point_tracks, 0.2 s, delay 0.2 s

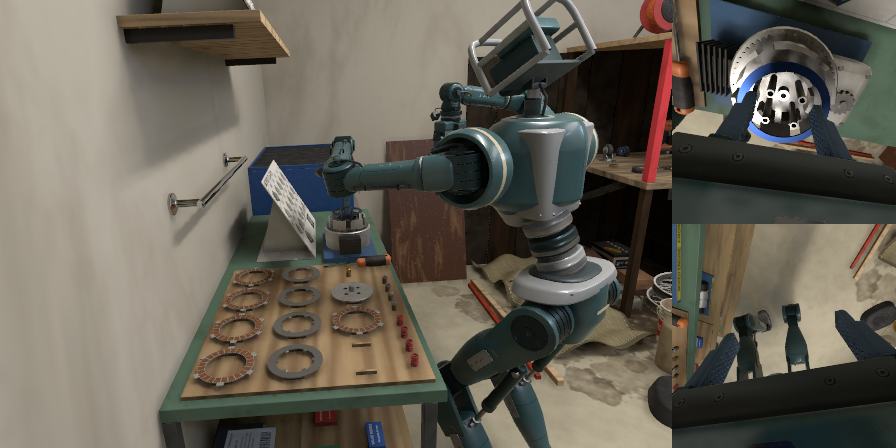R 380 -223 1456, 5 95 30, 79 -22 58, 110. L 34 -50 1447, 5 95 30, -5 -30 95, 61. Base. Camera 536, -5 -95 -30
0: (449.5, 119.8, 1.419)
1: (435.6, 159.1, 1.418)
2: (460.3, 153.9, 1.493)
10: (343.8, 172.3, 1.411)
11: (344.5, 204.8, 1.485)
12: (346.2, 211.1, 1.408)
base: (0.000, 0.000, 0.000)

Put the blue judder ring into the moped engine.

0: (449.6, 119.7, 1.419)
1: (435.6, 159.0, 1.418)
2: (460.4, 153.9, 1.493)
10: (343.9, 176.9, 1.415)
11: (344.6, 208.9, 1.491)
12: (346.4, 215.8, 1.411)
